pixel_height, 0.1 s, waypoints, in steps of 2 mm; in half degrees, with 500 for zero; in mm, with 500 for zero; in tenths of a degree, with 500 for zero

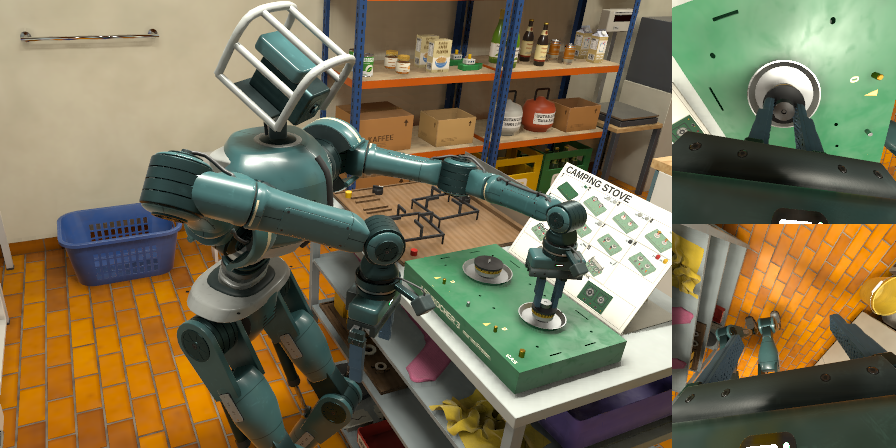R 85 626 778, 0 100 0, -44 0 -90, 110. L 497 730 1103, 0 100 0, -100 0 6, 26. Base. Camera 1662, 2 45 89, 100 -4 0

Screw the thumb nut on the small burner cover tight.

R370351518 L545300467500533500474 B500500500
